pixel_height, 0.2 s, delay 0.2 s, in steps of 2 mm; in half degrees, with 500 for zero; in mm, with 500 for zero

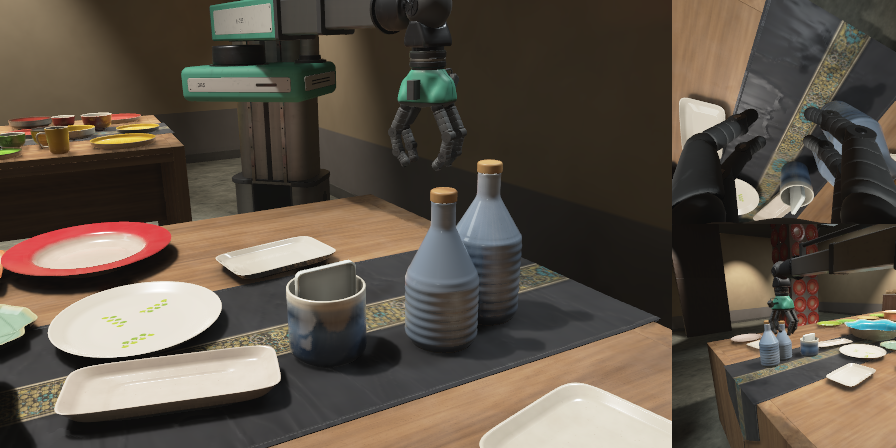R 150 205 1007, 0 100 0, 77 0 -63, 51, tips 18 -36 147, 18 31 147, -18 31 147, -18 -31 147. Camera 1173, -1 30 95, 100 3 0

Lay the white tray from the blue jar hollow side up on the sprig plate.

R393168484500514501484t500509498i500488497m500488497r500512497
